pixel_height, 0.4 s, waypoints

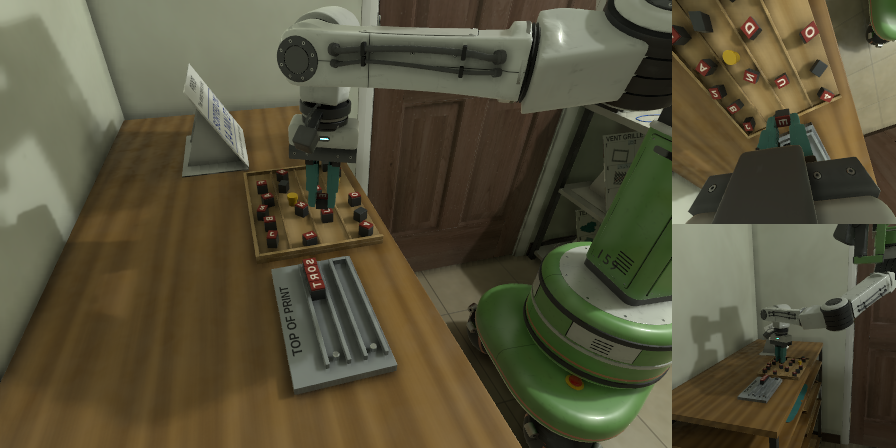R -20 326 519, -5 100 -1, 100 4 -6, 19. Base. Camera 412, 0 59 81, 100 0 0

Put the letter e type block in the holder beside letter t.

R321251081500474510481 B500500500
